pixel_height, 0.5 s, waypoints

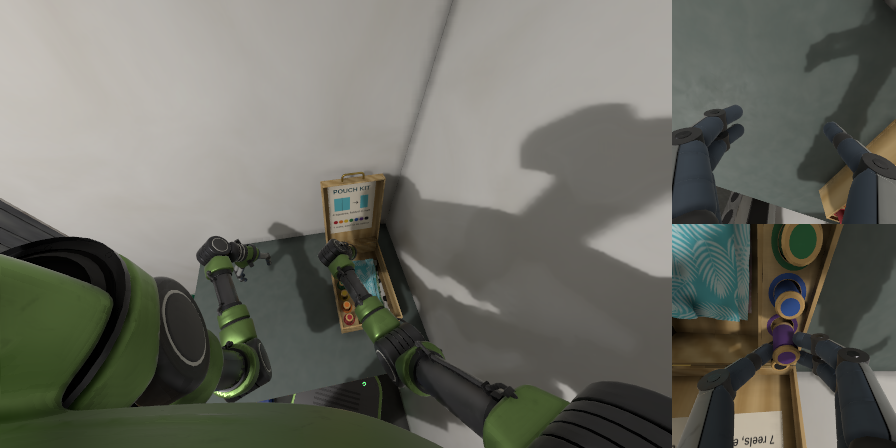R 14 889 439, -18 95 25, -91 -7 -40, 21, tips 0 -19 145, 12 18 146, -12 19 146. L -315 849 378, 0 100 0, 82 0 57, 89, tips 0 53 146, 12 -53 147, -12 -52 147. Base. Camera 1016, 0 82 58, 100 0 0

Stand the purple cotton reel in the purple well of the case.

R338260121500500500485t500509497i500492498m500492497 L255269167500500500501t500500500i500500500m500500500 B500500500
